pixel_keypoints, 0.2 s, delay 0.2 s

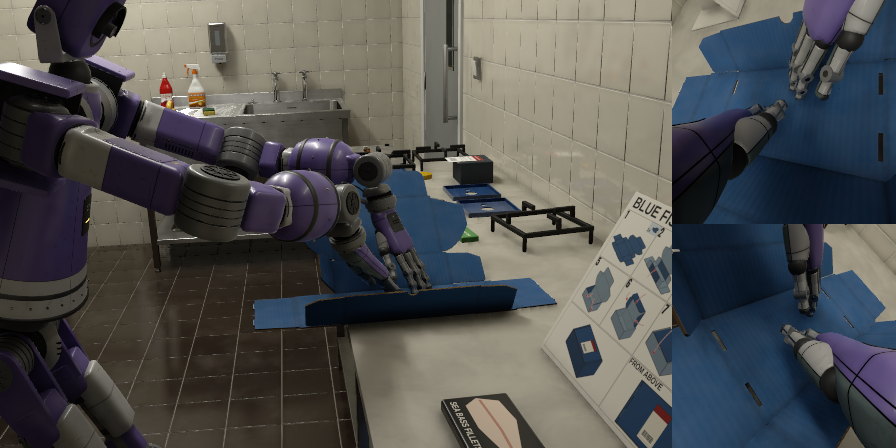R 33 161 1358, -23 96 15, 83 12 55, 29, tips 55 104 75, 26 143 97, 2 152 103, -17 145 98. L 93 106 1519, -24 83 51, -70 -51 50, 30, tips 56 -104 74, 27 -143 96, 7 -154 101, -18 -145 97. Base. Camera 1420, -4 -96 -28

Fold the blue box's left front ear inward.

R509496485488590484506591483t500500500i500500501m503500500r500500500 L560514501534572501549590504t500500500i500499500m496500501r500501500 B500500500
